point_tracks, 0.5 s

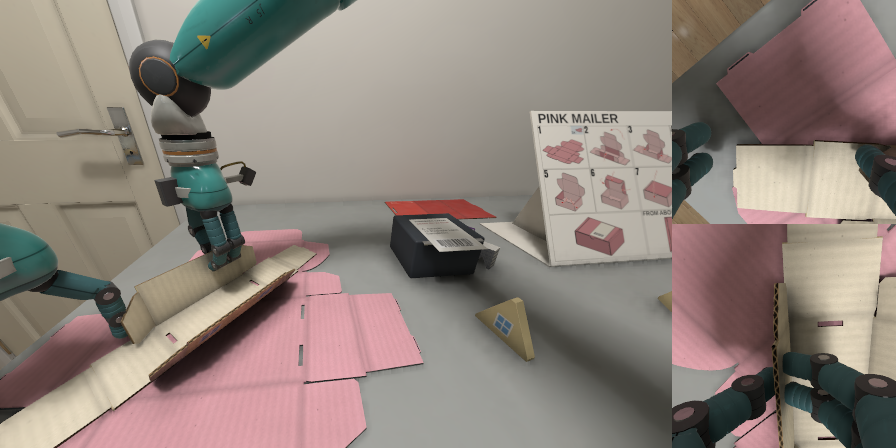R -184 53 350, -1 90 43, 83 25 -49, 0, tips 0 -9 144, 12 6 143, -12 6 144. L -283 140 217, 0 91 42, 55 -35 76, 100, tips 0 59 146, 12 -58 147, -12 -58 147. Base. Head -45 25. Camera 1050, 0 -91 -42
0: (198.3, 181.7, 0.298)
1: (213.8, 255.1, 0.355)
2: (221.1, 259.3, 0.345)
3: (0.000, -0.009, 0.144)
4: (0.012, 0.006, 0.143)
5: (-0.012, 0.006, 0.144)
10: (-47.8, 264.6, 0.166)
11: (120.6, 324.5, 0.262)
12: (-78.9, 433.5, 0.171)
13: (0.000, 0.059, 0.146)
14: (0.012, -0.058, 0.147)
15: (-0.012, -0.058, 0.147)
base: (0.000, 0.000, 0.000)
head: (-0.785, 0.437)

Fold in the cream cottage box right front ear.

0: (200.5, 188.3, 0.302)
1: (216.0, 260.1, 0.358)
2: (223.3, 264.3, 0.348)
3: (0.000, 0.008, 0.135)
4: (0.012, -0.005, 0.139)
5: (-0.012, -0.005, 0.140)
10: (-12.6, 261.7, 0.165)
11: (143.5, 323.0, 0.261)
12: (-45.6, 431.6, 0.170)
